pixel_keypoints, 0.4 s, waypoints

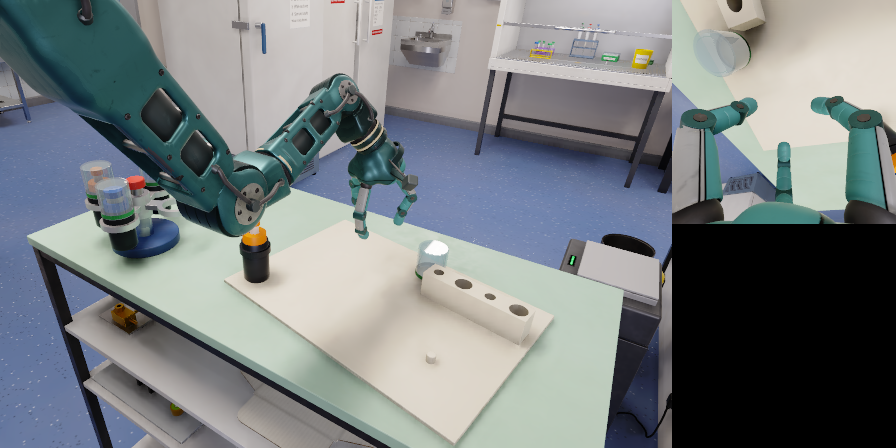R 72 -9 856, 1 83 56, -100 3 -2, 71, tips 0 -44 152, 39 22 153, -38 22 152. Base. Camera 528, 3 -88 -48

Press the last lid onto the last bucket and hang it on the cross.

R601430511624517496572509525t500500500i500500500m499501500 B500500500
